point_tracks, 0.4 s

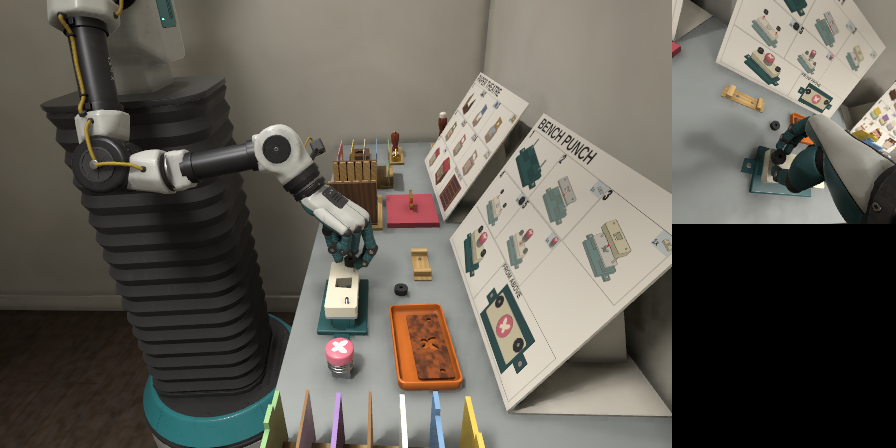R 23 59 718, 6 88 46, 92 13 -37, 24, tips 15 27 124, 24 66 125, 6 66 125, -10 41 59, -22 41 54. Base. Camera 460, -7 -88 -47
0: (344.9, 194.2, 0.662)
1: (336.6, 254.8, 0.726)
2: (359.8, 258.8, 0.710)
3: (0.015, 0.027, 0.124)
4: (0.024, 0.066, 0.125)
5: (0.006, 0.066, 0.125)
6: (-0.010, 0.041, 0.059)
7: (-0.022, 0.041, 0.054)
base: (0.000, 0.000, 0.000)

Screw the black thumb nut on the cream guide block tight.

0: (344.5, 194.3, 0.661)
1: (338.0, 259.4, 0.712)
2: (357.6, 254.0, 0.723)
3: (0.015, 0.031, 0.124)
5: (0.006, 0.062, 0.126)
6: (-0.010, 0.041, 0.066)
7: (-0.021, 0.039, 0.060)
